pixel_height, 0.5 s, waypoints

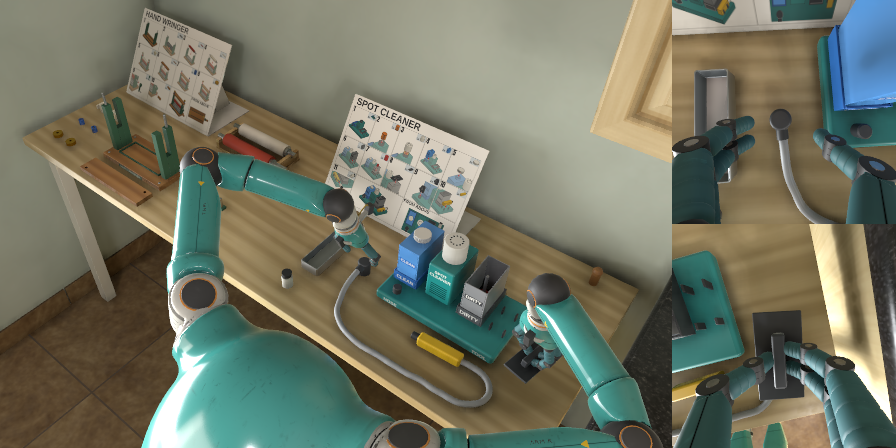R 417 1103 765, 14 98 11, 64 0 -77, 7, tips 0 -18 145, 12 7 146, -12 7 146. L 65 1132 1086, 26 93 28, 71 2 -71, 64, tips 0 41 145, 12 -40 146, -12 -40 147. Base. Camera 1219, 0 69 72, 100 0 0

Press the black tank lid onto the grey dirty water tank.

R505278190501484500493t500529484i500476487m500478488 L361252087500500500501t500500500i500500500m500500500 B500500500
